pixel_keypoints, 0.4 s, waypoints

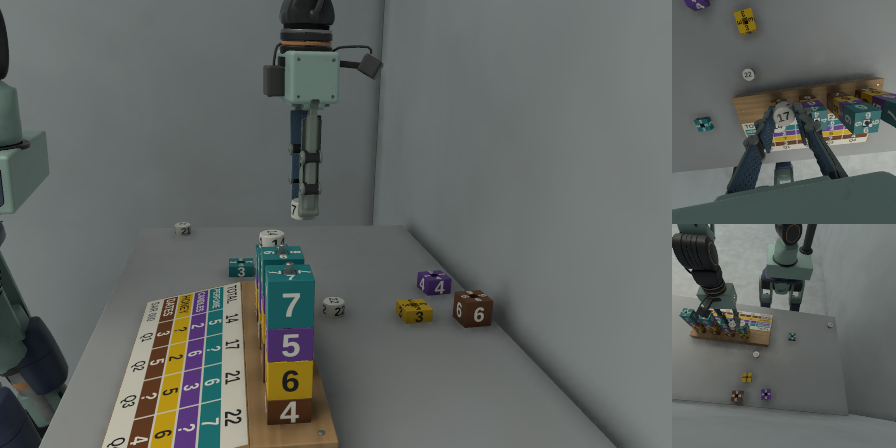R -42 -37 802, -3 96 28, 29 27 -92, 33. Base. Camera 1197, 4 -96 -27

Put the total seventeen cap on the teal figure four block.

R443326422439470420447482429 B500500500
